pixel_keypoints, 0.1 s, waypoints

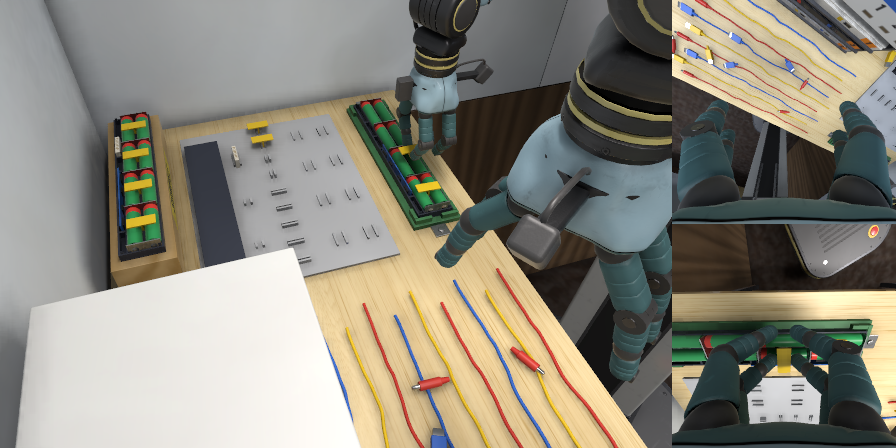R 136 -124 817, 0 69 72, 30 69 -66, 12, tips 18 -14 130, 19 14 130, -19 15 130, -19 -15 130. L 144 44 363, 0 69 73, -73 -49 47, 112, tips 19 66 131, 19 -66 131, -19 -66 131, -19 66 131. Base. Camera 561, 0 -69 -73

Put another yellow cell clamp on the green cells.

R595289512579379512588399509t500500500i500500500m500499500r500501500 L770388500625520500799675500 B501500500
